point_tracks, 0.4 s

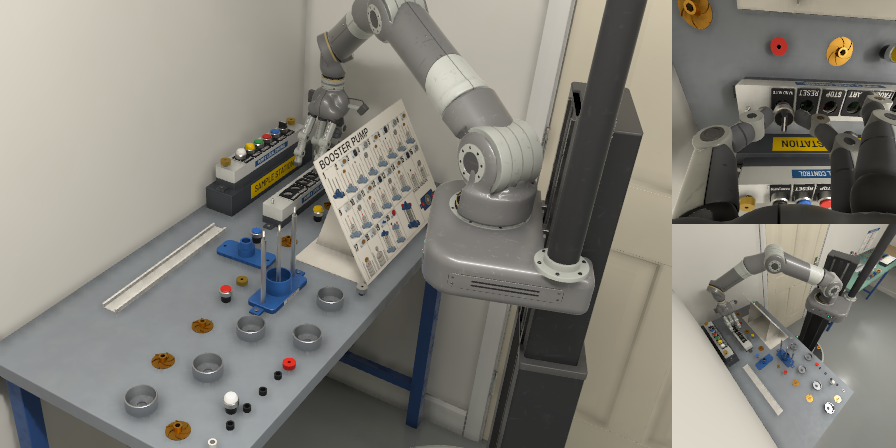R -23 -193 2099, -8 87 49, -50 40 -77, 24, tips 0 -25 176, 30 99 175, 0 22 178, -30 95 176. Base. Camera 1903, 6 -85 -53
0: (329.7, 106.4, 2.040)
1: (330.3, 146.6, 2.116)
2: (321.9, 152.0, 2.082)
3: (0.000, -0.025, 0.176)
4: (0.030, 0.099, 0.175)
5: (0.000, 0.022, 0.178)
6: (-0.030, 0.095, 0.176)
base: (0.000, 0.000, 0.000)

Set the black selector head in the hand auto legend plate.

0: (329.2, 109.7, 2.045)
1: (328.5, 150.6, 2.116)
2: (323.0, 154.2, 2.094)
3: (0.000, -0.015, 0.173)
4: (0.030, 0.098, 0.175)
5: (0.000, 0.008, 0.173)
6: (-0.030, 0.095, 0.175)
